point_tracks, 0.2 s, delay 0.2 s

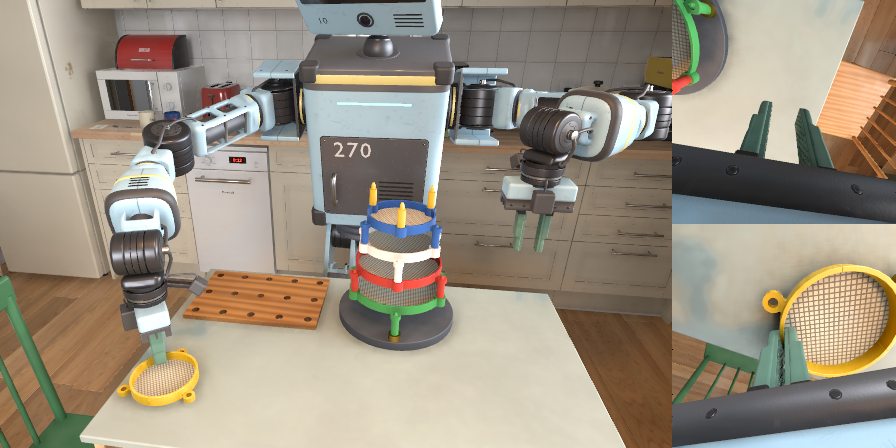R -316 234 801, -1 91 42, 47 37 -80, 4. L 350 36 817, 0 91 41, 99 6 -14, 26. Base. Camera 673, 0 -91 -41
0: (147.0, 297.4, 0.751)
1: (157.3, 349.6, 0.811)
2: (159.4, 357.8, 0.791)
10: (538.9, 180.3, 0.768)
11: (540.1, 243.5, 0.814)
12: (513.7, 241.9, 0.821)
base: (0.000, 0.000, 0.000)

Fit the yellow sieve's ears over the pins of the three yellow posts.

0: (165.5, 256.6, 0.735)
1: (173.9, 313.9, 0.793)
2: (177.3, 319.8, 0.777)
10: (538.9, 180.2, 0.768)
11: (540.2, 243.5, 0.814)
12: (513.8, 241.9, 0.821)
